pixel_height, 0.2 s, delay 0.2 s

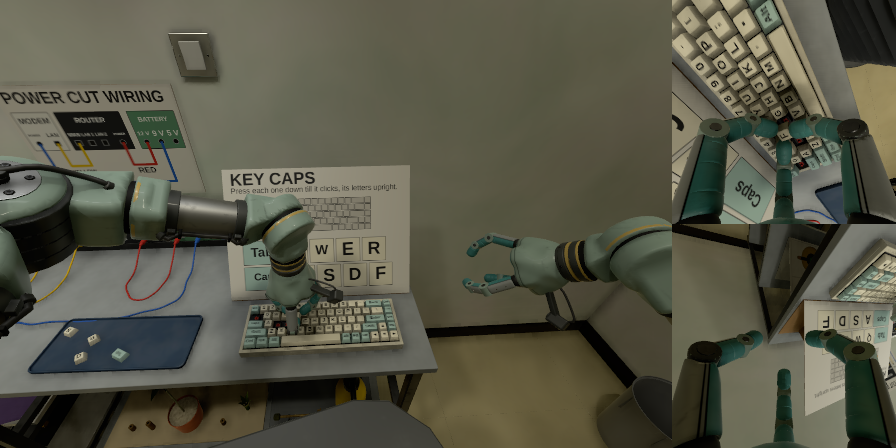R 283 405 381, -44 71 55, -84 -54 2, 56, tips 0 -36 147, 31 18 147, -31 18 146. L -81 490 335, 0 100 0, 6 0 -100, 15, tips 0 15 133, 14 -8 133, -14 -8 133. Base. Camera 535, 0 60 80, 100 0 0

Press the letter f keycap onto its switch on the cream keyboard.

R478270130500500500499t500500500i500500500m500500500 L295320033500500500485t500499500i497501499m503501498 B500500500
